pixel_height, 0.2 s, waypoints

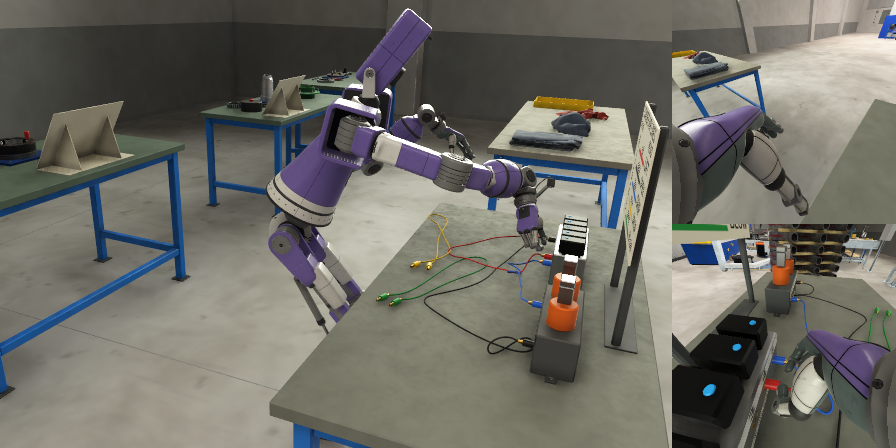R 634 666 1617, 47 87 -16, -49 10 -87, 11, tips 17 29 106, 17 66 107, 6 44 73, -10 40 66. L 512 559 2276, 30 87 -40, -80 0 -60, 96, tips 15 12 123, 21 -106 124, 4 -106 125, -13 -107 122. Base. Camera 739, 1 35 94, 100 -3 0

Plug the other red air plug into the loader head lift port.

R533237099500500500499t500500500i500500500m500500500r500500500 L461157179 B500500500
